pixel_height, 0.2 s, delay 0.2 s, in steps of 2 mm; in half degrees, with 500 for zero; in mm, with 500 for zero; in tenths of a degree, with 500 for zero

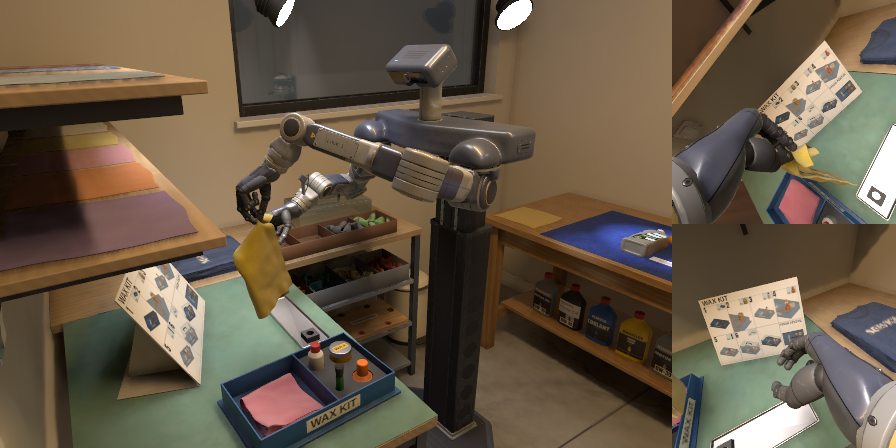R -204 546 1319, -11 67 -73, -99 0 16, 26, tips 16 28 123, 23 69 125, 6 69 124, -10 40 65, -21 39 59. L -201 379 1068, 0 100 0, 100 0 3, 0, tips 14 -40 125, 27 -48 125, 6 -52 126, -10 -43 56, -22 -42 51. Base. Camera 1576, -1 35 94, 100 3 0

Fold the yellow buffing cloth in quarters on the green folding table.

R273244514488498502498t500497502i500500501m500500501r500500501l500500501 L256216598500478500500t504468485i493512494m499515492r500500500l500500500 B500500500
